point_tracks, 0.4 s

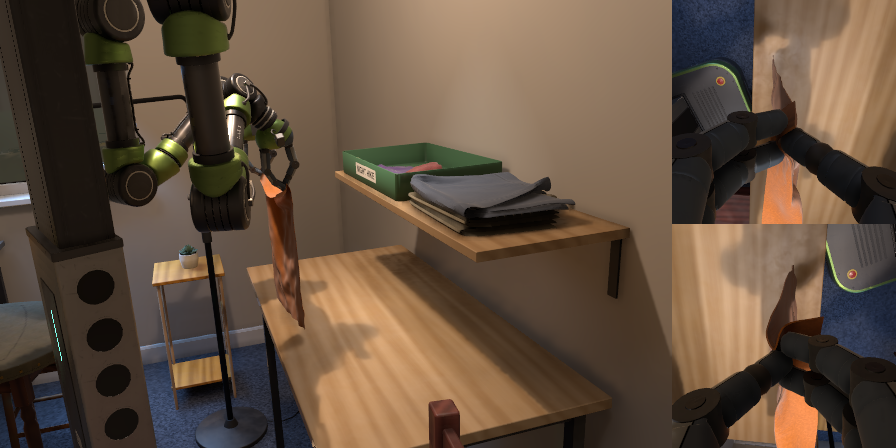R -128 -100 1359, 16 94 29, -92 25 -31, 0, tips 0 -3 146, 12 6 147, -12 2 146. L -209 -151 1562, 16 94 29, 95 -23 21, 0, tips 0 7 143, 12 -6 145, -12 -6 145. Base. Camera 670, -6 -96 -27
0: (272.8, 132.7, 1.324)
1: (286.1, 180.8, 1.362)
2: (278.3, 182.7, 1.356)
3: (0.000, -0.003, 0.146)
4: (0.012, 0.006, 0.147)
5: (-0.012, 0.002, 0.146)
10: (251.2, 126.1, 1.527)
11: (263.4, 168.2, 1.564)
12: (256.4, 169.6, 1.560)
13: (0.000, 0.007, 0.143)
14: (0.012, -0.006, 0.145)
15: (-0.012, -0.006, 0.145)
base: (0.000, 0.000, 0.000)

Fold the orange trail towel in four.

0: (272.8, 132.7, 1.324)
1: (286.1, 180.8, 1.362)
2: (278.3, 182.6, 1.356)
3: (0.000, 0.010, 0.139)
4: (0.012, -0.005, 0.142)
5: (-0.012, -0.007, 0.142)
10: (251.2, 126.1, 1.527)
11: (263.5, 168.1, 1.564)
12: (256.4, 169.6, 1.560)
13: (0.000, 0.000, 0.140)
14: (0.012, -0.001, 0.143)
15: (-0.012, -0.001, 0.143)
